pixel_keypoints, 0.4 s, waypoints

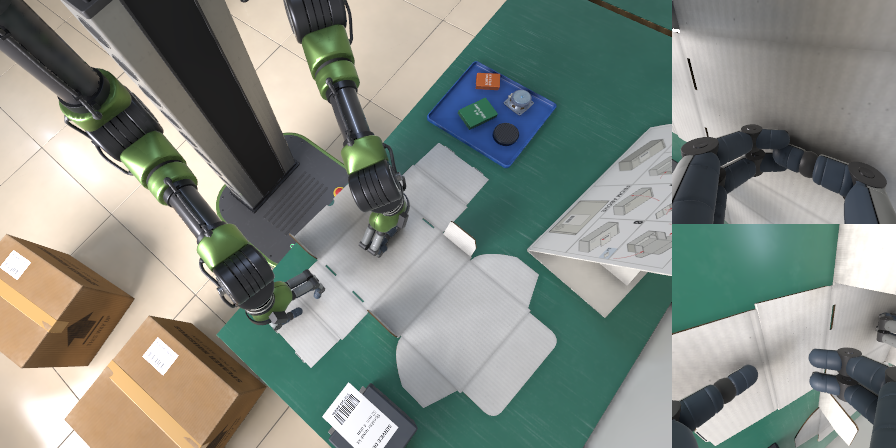R -57 164 824, 59 13 80, 57 -76 -30, 44, tips 0 -32 131, 12 29 131, -12 29 131. L 98 55 869, -8 69 72, 68 -49 54, 0, tips 0 0 124, 12 -4 126, -12 -2 128. Base. Camera 846, -11 -32 -94

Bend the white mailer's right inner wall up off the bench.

R406662476442670480460635477t500501499i500501500m500501500 L552478509545531509539538509t500488492i500514495m500511492 B499500500
